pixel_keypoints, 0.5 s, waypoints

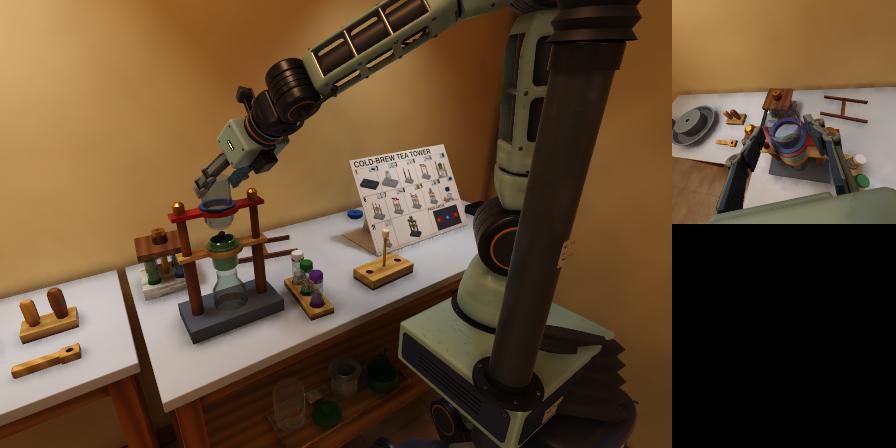R -229 -81 727, -60 39 70, 62 -32 72, 69. Base. Camera 1278, -1 -92 -40

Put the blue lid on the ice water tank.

R447364512401420524438407515 B500500500
